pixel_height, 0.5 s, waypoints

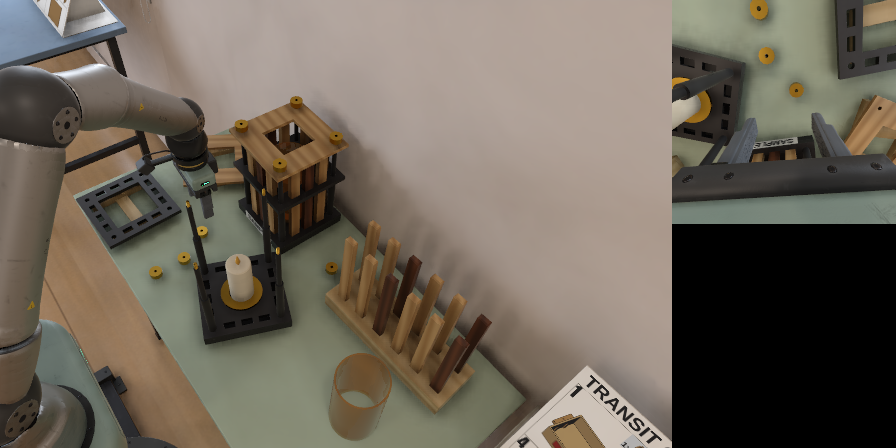R -236 841 719, 0 100 0, -56 0 83, 63. Base. Camera 985, 5 78 62, 100 -6 0

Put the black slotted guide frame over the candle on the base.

R138212061501487500500 B500500500
